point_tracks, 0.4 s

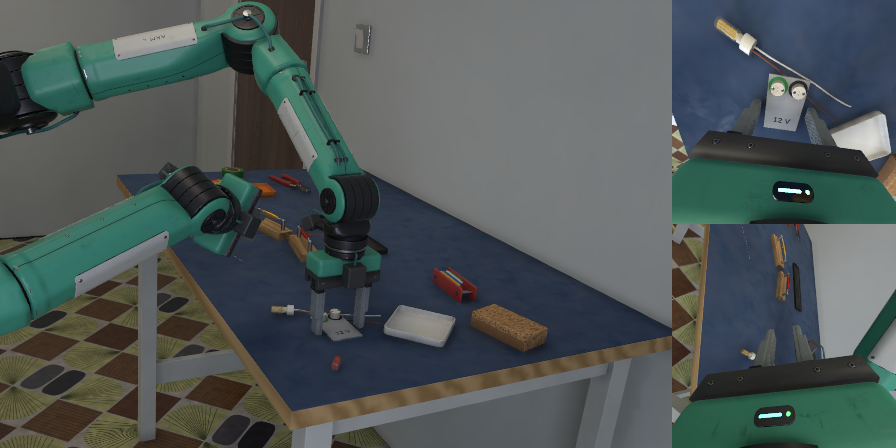R -133 2 1122, 25 15 96, 44 -90 2, 26. L 4 159 1138, -8 95 31, 88 -8 47, 66. Camera 511, 9 -95 -31
0: (220.2, 211.4, 1.007)
1: (244.6, 237.0, 1.121)
2: (257.5, 211.2, 1.122)
10: (343.7, 252.0, 1.101)
11: (360.2, 317.8, 1.158)
12: (313.4, 325.5, 1.118)

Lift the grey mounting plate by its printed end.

0: (220.2, 211.4, 1.007)
1: (244.7, 237.0, 1.121)
2: (257.5, 211.2, 1.122)
10: (343.3, 251.6, 1.101)
11: (347.4, 319.5, 1.147)
12: (325.7, 323.0, 1.128)
